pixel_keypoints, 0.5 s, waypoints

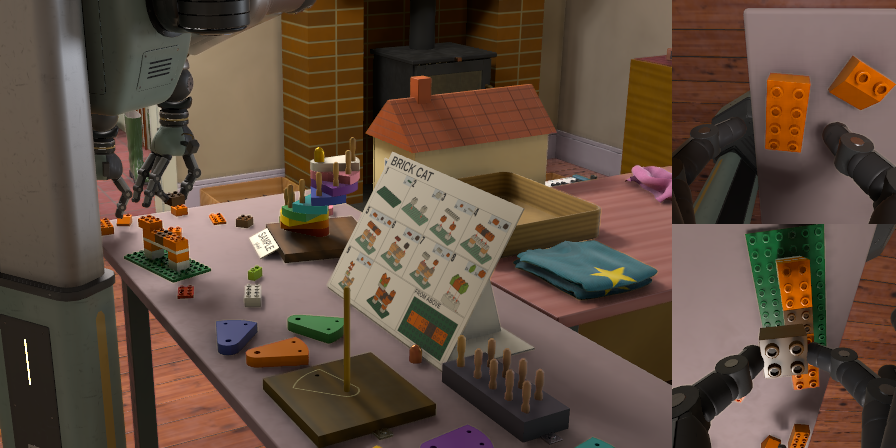R -340 -64 2056, -4 96 27, -76 14 -63, 25, tips 0 -22 144, 23 78 145, 0 21 146, -23 77 145. L -547 -26 2299, -5 96 28, 92 -7 40, 54, tips 0 37 145, 23 -99 132, 0 -35 146, -23 -102 129. Base. Camera 757, -1 -95 -32

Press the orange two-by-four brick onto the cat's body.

R324403509331484507318487511t500524489i500500500m500463481r500501500 L267408500286480500251483499t500500500i500496496m500499500r500500500 B500500500
